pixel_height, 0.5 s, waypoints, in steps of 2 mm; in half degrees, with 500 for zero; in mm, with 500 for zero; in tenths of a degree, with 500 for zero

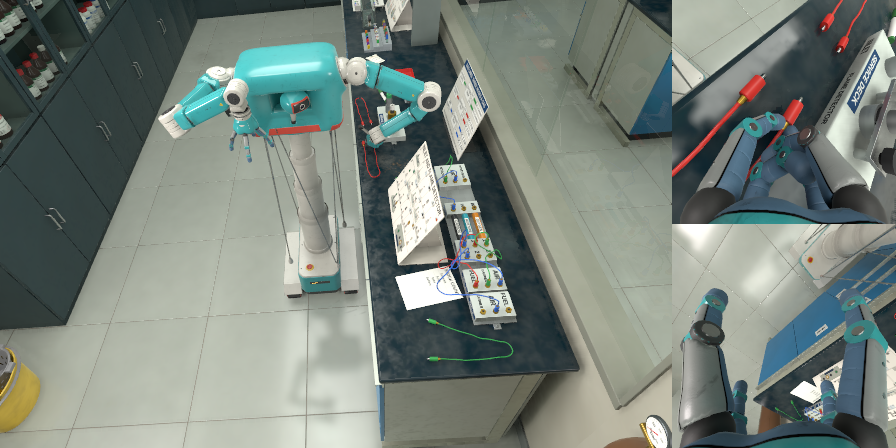R -382 936 1238, 0 100 0, 100 0 3, 126, tips 0 -73 123, 72 0 123, 0 72 123, -72 0 123. L 71 1350 1753, -8 71 70, -8 -71 70, 0, tips 0 -18 96, 8 0 124, 0 17 68, -8 0 124. Base. Camera 2226, -6 74 67, 100 8 0

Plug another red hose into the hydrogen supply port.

R251145645t500500500 L372138446500500500500t500494489i489500494m500501511r510500495
